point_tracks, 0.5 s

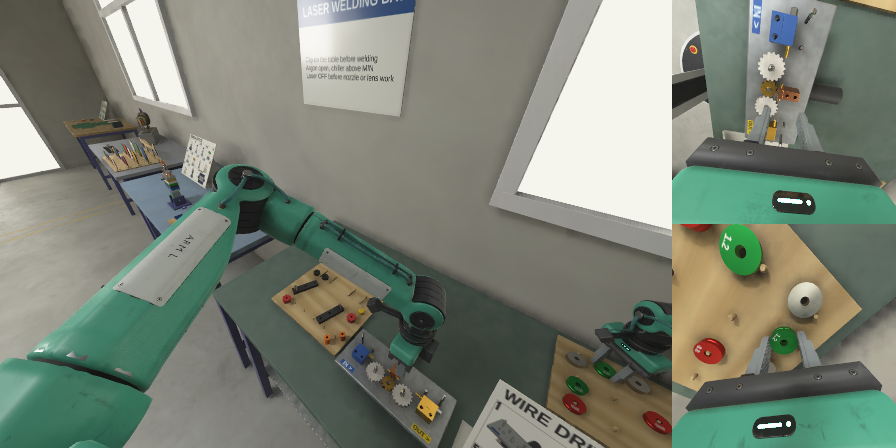R 710 378 634, 0 83 55, -13 -55 83, 39. L 158 313 545, 1 84 55, 67 -41 62, 39. Base. Camera 689, 0 -84 -55
0: (637.4, 341.6, 0.568)
1: (618.3, 379.6, 0.610)
2: (594.5, 356.2, 0.658)
10: (414.3, 330.4, 0.479)
11: (411.5, 352.5, 0.563)
12: (398.7, 372.5, 0.527)
base: (0.000, 0.000, 0.000)

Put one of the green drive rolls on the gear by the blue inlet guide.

0: (635.2, 334.6, 0.551)
1: (612.8, 371.9, 0.597)
2: (593.8, 352.6, 0.637)
10: (376.5, 291.4, 0.567)
11: (378.8, 315.6, 0.651)
12: (366.2, 330.7, 0.614)
